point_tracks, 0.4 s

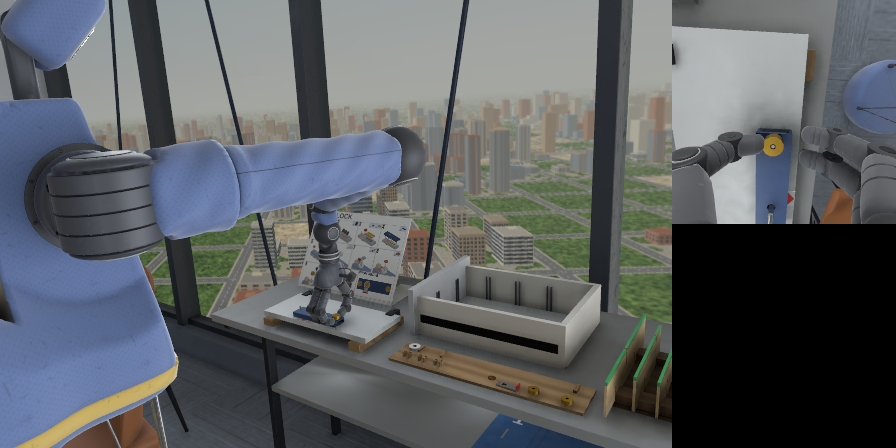R -6 276 1543, 7 97 23, -64 22 -74, 40, tips 0 -34 160, 15 29 160, -15 29 160. Base. Camera 684, -8 -97 -23
0: (329.8, 279.3, 1.516)
1: (339.5, 315.0, 1.566)
2: (326.1, 322.4, 1.521)
3: (0.000, -0.034, 0.160)
4: (0.015, 0.029, 0.160)
5: (-0.015, 0.029, 0.160)
base: (0.000, 0.000, 0.000)

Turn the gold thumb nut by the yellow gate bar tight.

0: (335.9, 278.8, 1.517)
1: (344.8, 314.9, 1.564)
2: (332.7, 321.5, 1.524)
3: (0.000, -0.028, 0.157)
